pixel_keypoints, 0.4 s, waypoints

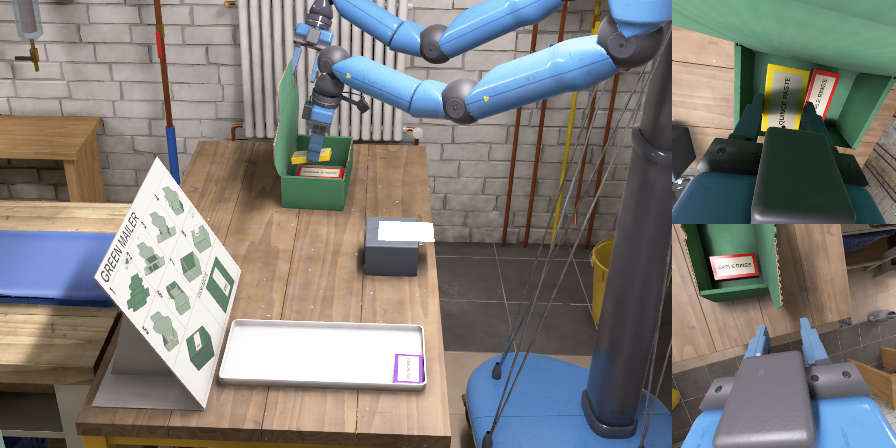R -86 -385 2239, -29 96 5, -96 -29 -4, 45. L -50 -174 2053, -20 84 51, 11 -50 86, 55. Base. Camera 1008, 0 -86 -51

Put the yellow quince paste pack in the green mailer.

R479209500 L488319502479380498476395507 B500500500
